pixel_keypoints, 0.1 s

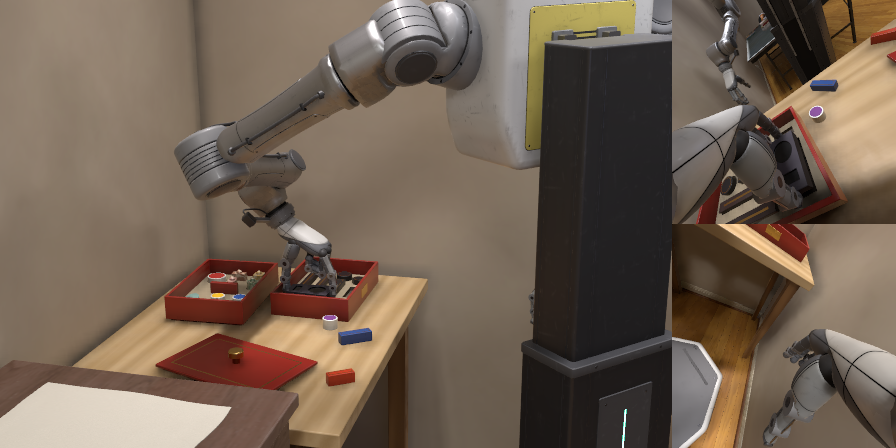R 470 199 1931, 13 97 21, -76 -4 65, 104, tips 9 -10 133, 25 112 135, 7 113 135, -11 113 131. L -55 132 1913, 0 96 30, -97 -7 22, 57, tips 11 -1 134, 17 -100 136, 7 -49 67, -11 -47 60. Base. Camera 1519, -2 -96 -29

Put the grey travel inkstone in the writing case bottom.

R719559500t500500500i500500500m500500500r500500500 L472512500458593499487597501t500485501i500514501m500500500r500500500 B500500500
